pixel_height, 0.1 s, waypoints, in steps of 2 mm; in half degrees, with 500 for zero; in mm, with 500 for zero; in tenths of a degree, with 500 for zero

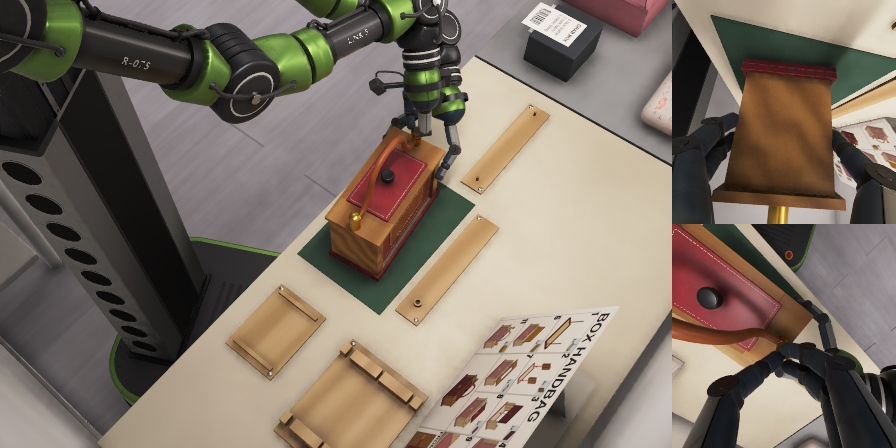R 101 1060 815, 0 100 2, -16 -2 99, 0, tips 0 -9 146, 12 5 145, -12 4 147. L 101 1168 818, -45 59 -68, 84 1 -55, 94, tips 0 56 146, 12 -56 147, -12 -55 147. Base. Camera 2039, -4 86 50, 100 4 0

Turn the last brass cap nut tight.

R417123493498502500502t500500500i500505502m500504498 L414158436500500499485t500490501i500509501m500508501 B500500500
